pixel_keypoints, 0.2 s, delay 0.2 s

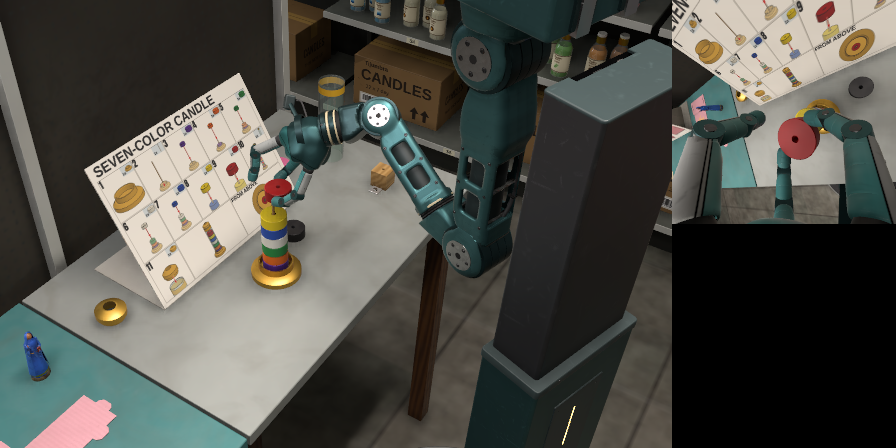R -117 -73 1464, -59 58 56, 81 43 40, 53, tips 0 -34 153, 31 18 153, -30 18 153. Base. Camera 1114, 1 -77 -64

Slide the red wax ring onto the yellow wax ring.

R466377508415429510442450506t500500500i487492496m513492496 B500500500
